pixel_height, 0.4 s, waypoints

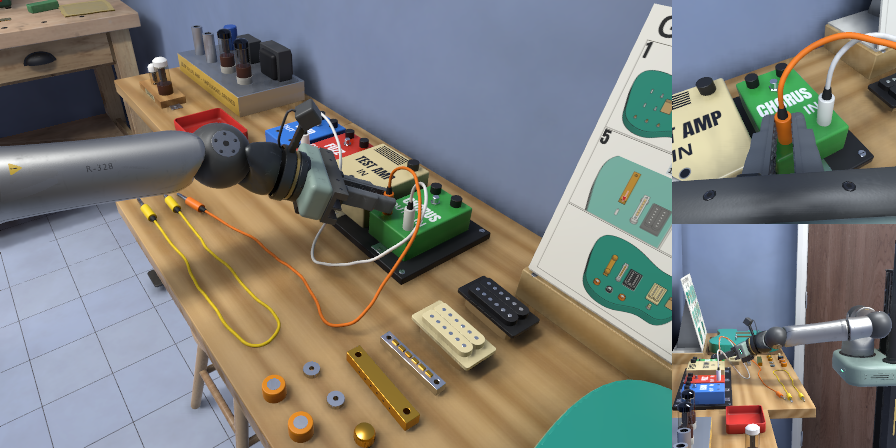R 65 384 563, 91 39 17, 18 0 -98, 12. Camera 458, 0 60 80, 100 0 0

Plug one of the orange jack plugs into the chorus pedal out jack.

R381198075501501501515
